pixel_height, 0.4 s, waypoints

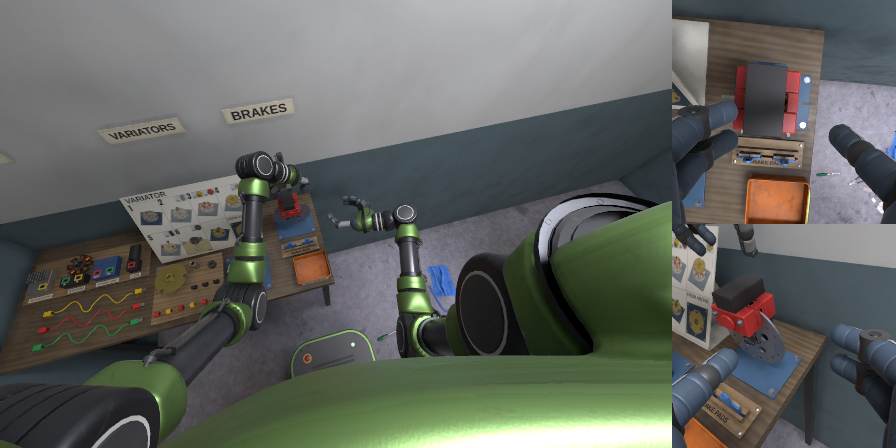R 10 714 473, -73 31 61, 64 0 77, 66, tips 0 -42 145, 12 41 146, -12 41 146. L -162 673 527, -9 94 33, 96 0 27, 65, tips 0 42 145, 12 -41 146, -12 -41 146. Base. Camera 952, 0 87 50, 100 0 0

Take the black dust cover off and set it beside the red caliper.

R338208237500500500499t500500500i500500500m500500500 L286193243486500496477t500490499i500508499m500508500 B500500500
